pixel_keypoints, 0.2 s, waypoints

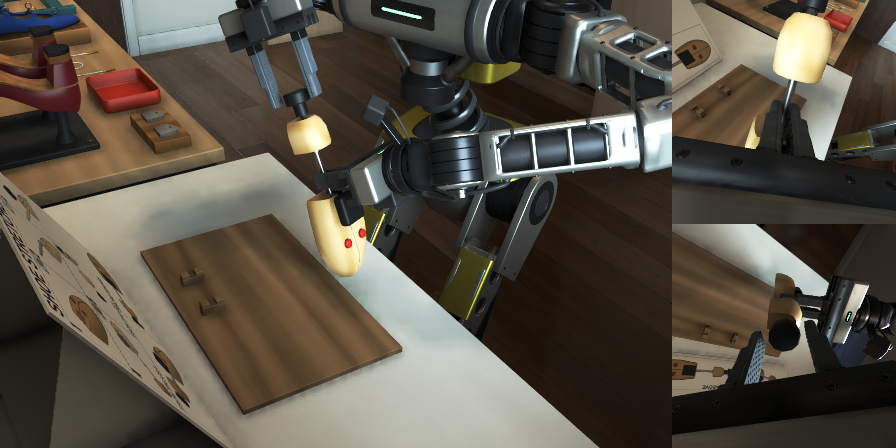R -54 -169 1003, 32 91 27, 90 -20 -39, 46. L -12 -60 1035, -73 6 68, 60 -42 68, 7. Base. Camera 1418, 0 -85 -53

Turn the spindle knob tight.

R427167500450307492467299508 L560417500495426498486435502 B500500500
